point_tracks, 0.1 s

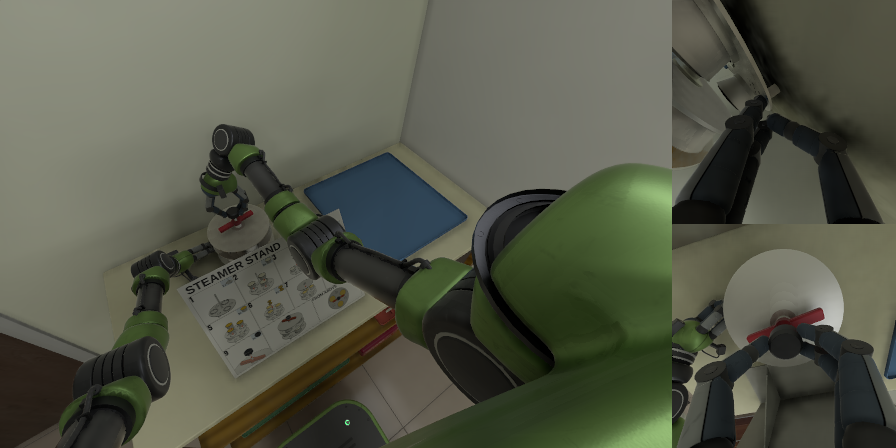R -309 -38 852, 1 61 79, 91 -34 25, 28, tips 0 -23 145, 12 22 146, -12 22 146. L -426 85 974, 43 -30 85, -69 50 52, 0, tips 0 -9 135, 12 -27 158, -12 -12 156. Base. Head -33 51. Camera 838, 0 -62 -78
0: (217.4, 180.7, 0.757)
1: (222.7, 212.7, 0.846)
2: (238.8, 207.5, 0.858)
3: (0.000, -0.023, 0.145)
4: (0.012, 0.022, 0.146)
5: (-0.012, 0.022, 0.146)
10: (177.2, 262.9, 0.872)
11: (207.6, 249.6, 0.980)
12: (210.3, 246.9, 0.969)
13: (0.000, -0.009, 0.135)
14: (0.012, -0.027, 0.158)
15: (-0.012, -0.012, 0.156)
base: (0.000, 0.000, 0.000)
head: (-0.576, 0.898)

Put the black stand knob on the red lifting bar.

0: (218.0, 183.0, 0.764)
1: (225.9, 213.5, 0.856)
2: (236.8, 209.8, 0.864)
3: (0.000, -0.010, 0.140)
4: (0.012, 0.011, 0.143)
5: (-0.012, 0.011, 0.143)
10: (178.7, 263.7, 0.876)
11: (208.6, 250.7, 0.984)
12: (211.5, 248.0, 0.974)
13: (0.000, -0.011, 0.134)
14: (0.012, -0.010, 0.155)
15: (-0.012, -0.010, 0.155)
head: (-0.579, 0.898)
